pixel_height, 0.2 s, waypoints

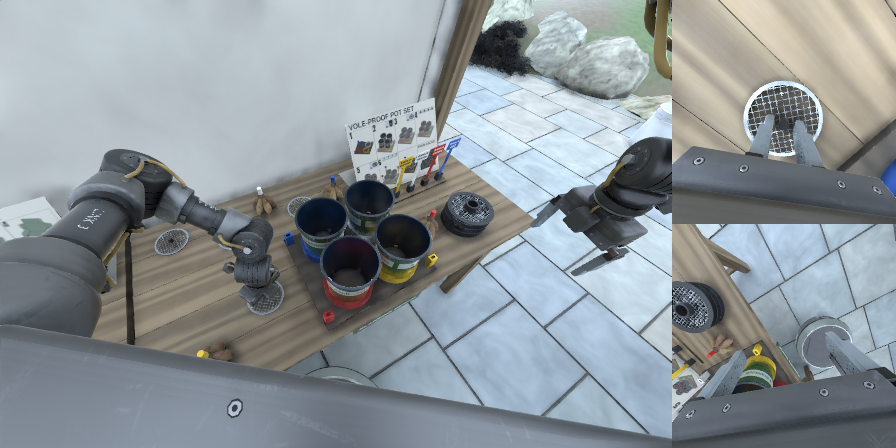R 465 436 273, 0 100 0, 20 0 -98, 110. L -220 725 280, -13 99 9, 53 0 85, 28. Base. Camera 752, 0 80 60, 100 0 0

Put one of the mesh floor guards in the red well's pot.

R557244315 L263293025500500500472 B500500500
